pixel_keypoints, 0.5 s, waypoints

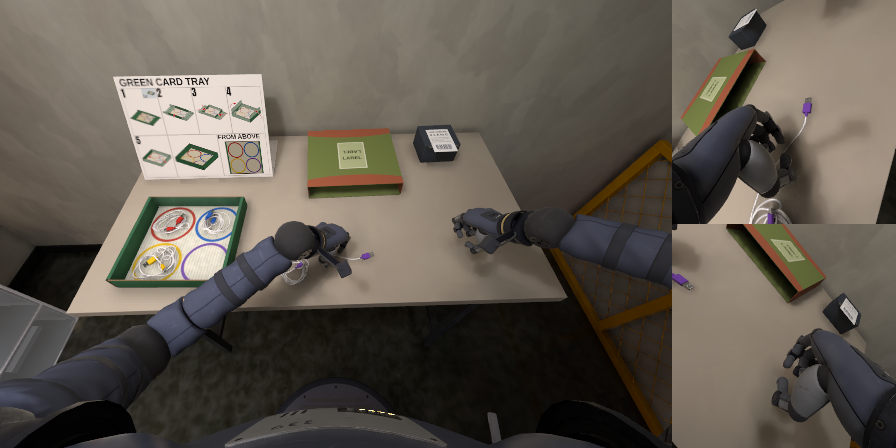R 320 45 697, 0 58 81, -37 -76 54, 6, tips 17 32 106, 18 62 108, 7 43 74, -10 40 66, -21 39 59. L -2 85 714, 0 59 81, -60 65 -47, 6, tips 17 -32 107, 18 -62 108, 7 -43 75, -10 -40 66, -21 -39 59. Base. Head 0 54. Camera 1461, 0 -58 -81

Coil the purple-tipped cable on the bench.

R646482500629533497621517503t500500500i500500500m500500500r500500500l500500500 L521510527519556519516539528t500501500i500500499m500500500r500500500l500500500 B500500500
